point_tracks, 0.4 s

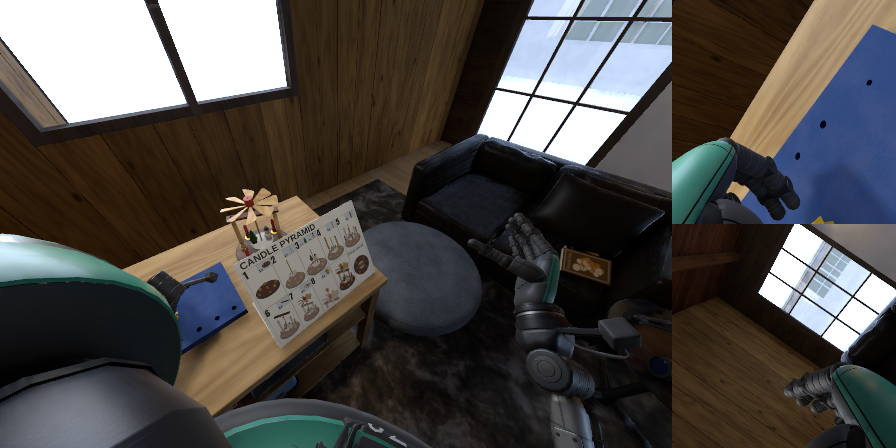R 304 15 420, -46 -71 53, 89 -38 26, 96, tips 15 -12 123, 21 106 124, 4 106 125, -13 107 122, -28 104 102. L -496 251 670, -27 84 48, 64 53 -56, 20, tips 15 -29 124, 23 -64 125, 6 -64 125, -10 -40 66, -21 -39 60. Base. Head 22 43. Camera 736, 0 -73 -69
0: (560.4, 286.2, 0.357)
1: (474.5, 243.6, 0.405)
2: (517.8, 219.3, 0.435)
3: (0.015, -0.012, 0.123)
4: (0.021, 0.106, 0.124)
5: (0.004, 0.106, 0.125)
6: (-0.013, 0.107, 0.122)
7: (-0.028, 0.104, 0.102)
10: (166.0, 277.9, 0.613)
11: (170.9, 311.8, 0.659)
12: (167.9, 301.8, 0.682)
13: (0.015, -0.029, 0.124)
14: (0.023, -0.064, 0.125)
15: (0.006, -0.064, 0.125)
16: (-0.010, -0.040, 0.066)
17: (-0.021, -0.039, 0.060)
base: (0.000, 0.000, 0.000)
head: (0.384, 0.749)

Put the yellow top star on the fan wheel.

10: (166.0, 281.3, 0.621)
11: (171.1, 314.5, 0.667)
12: (168.4, 304.5, 0.690)
14: (0.023, -0.065, 0.126)
15: (0.006, -0.065, 0.125)
17: (-0.020, -0.040, 0.059)
